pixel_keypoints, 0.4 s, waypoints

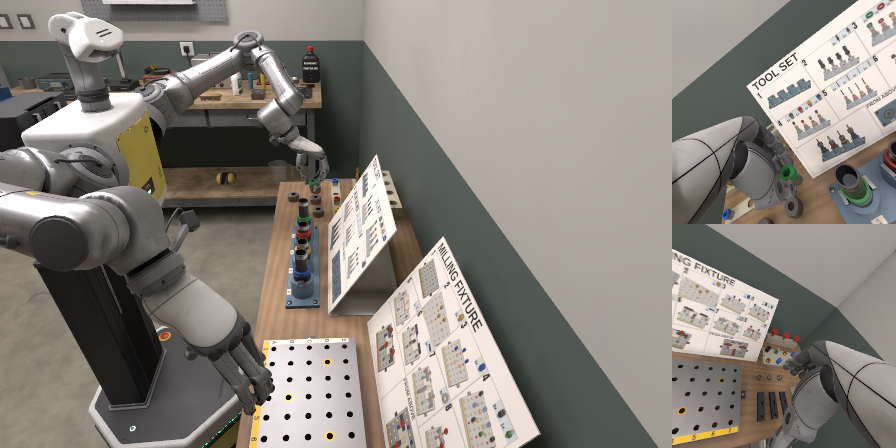R -145 192 511, -1 84 55, 86 28 -42, 104, tips 9 -10 133, 25 112 135, 7 113 135, -11 113 131. L -75 -140 1228, 0 84 55, -100 4 -6, 17, tips 16 -34 134, 25 -68 135, 6 -66 135, -11 -61 132. Base. Camera 735, 0 -84 -55

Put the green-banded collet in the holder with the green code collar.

R376615499359683499427744500 L464386442462442445469441445t501489497i499508498m500502499r500499500 B500500500
